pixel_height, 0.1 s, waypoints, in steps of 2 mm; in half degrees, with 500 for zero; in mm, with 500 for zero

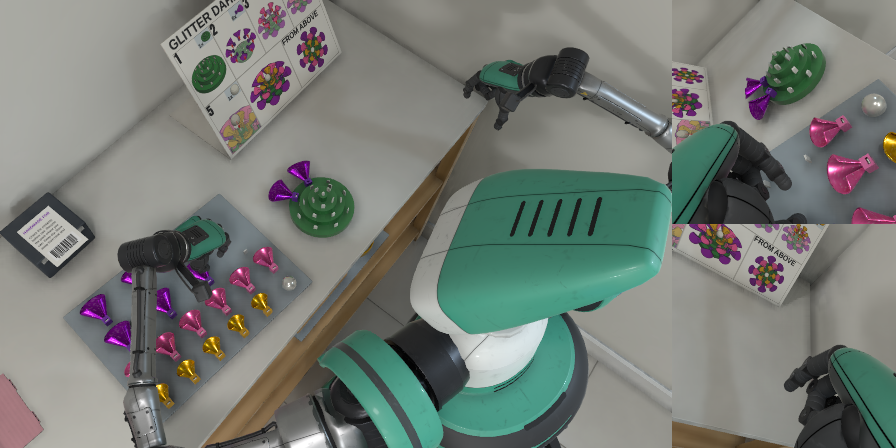R 362 905 714, 1 100 0, -59 1 81, 52, tips 15 1 125, 15 92 126, 6 43 74, -10 40 66, -22 39 59. L -156 1038 428, -2 100 2, -64 0 -77, 12, tips 15 -28 124, 15 -66 125, 6 -43 74, -10 -40 66, -22 -39 59. Camera 1938, 7 89 44, 100 -8 0

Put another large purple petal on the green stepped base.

R482107516500500500499t501500499i500499500m500500500r500500501l500500500 L204271442499502499501t499500500i500500500m500500500r500500500l500500500
